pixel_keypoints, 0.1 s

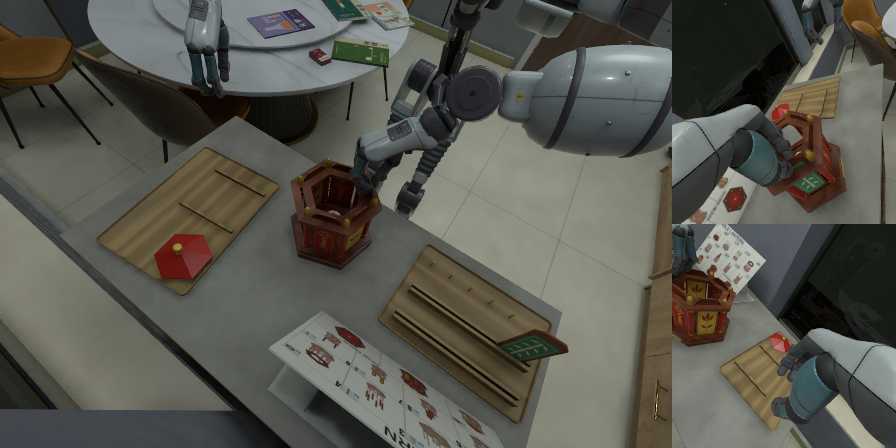R -278 -337 714, -9 52 85, -19 83 -53, 38, tips 22 29 153, 34 87 155, 9 88 155. L 75 -95 657, -16 55 82, 97 -8 23, 0, tips 21 -48 153, 34 -67 154, 8 -66 155. Base. Camera 704, 9 -53 -85

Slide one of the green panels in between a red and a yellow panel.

R369206500387278497379297503t500500500i499500499m500500500 L548374513t501476490i497511495m499514493 B500500500
